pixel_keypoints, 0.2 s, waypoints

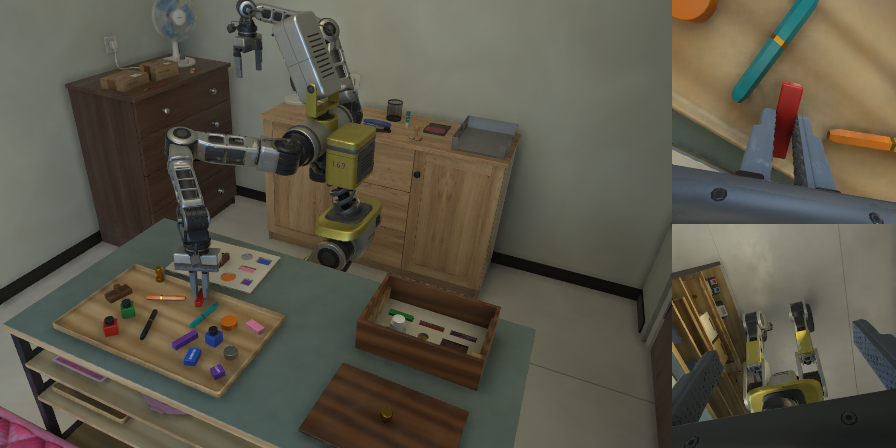R -310 -549 1874, -4 86 51, 44 -45 78, 110. L -357 179 1381, -4 92 39, -100 -5 2, 16. Base. Camera 1747, 4 -86 -51

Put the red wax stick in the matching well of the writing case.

R411218500 L365524487363586488371586488 B500500500
